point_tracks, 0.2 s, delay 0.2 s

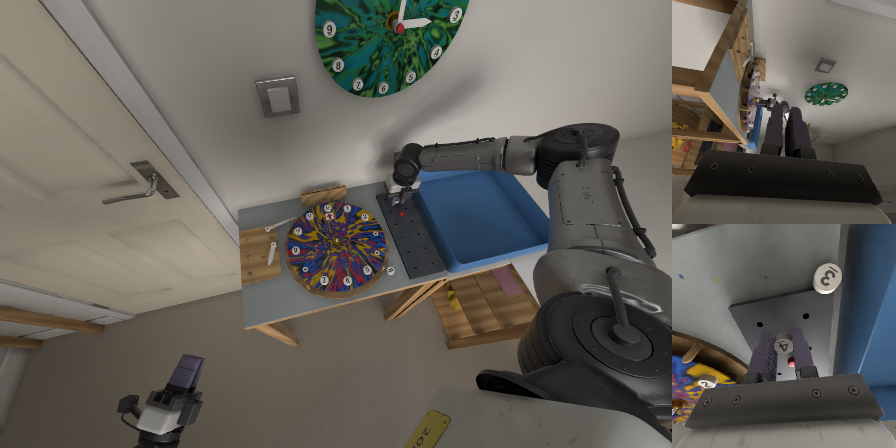R 205 -88 822, 0 50 87, 97 -19 11, 22. L -296 285 500, 21 -85 48, 0 -49 -87, 8. Base. Head -43 59. Camera 693, 0 -51 -86
0: (404.3, 173.1, 0.718)
1: (389.5, 198.2, 0.820)
2: (401.3, 196.0, 0.824)
10: (158.4, 436.0, 0.442)
11: (187.4, 361.8, 0.487)
12: (194.5, 361.7, 0.512)
base: (0.000, 0.000, 0.000)
head: (-0.758, 1.038)

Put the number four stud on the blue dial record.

0: (404.0, 173.7, 0.683)
1: (392.6, 200.2, 0.784)
2: (397.1, 197.2, 0.790)
10: (158.4, 435.9, 0.442)
11: (187.3, 361.7, 0.487)
12: (194.6, 361.6, 0.512)
head: (-0.759, 1.037)
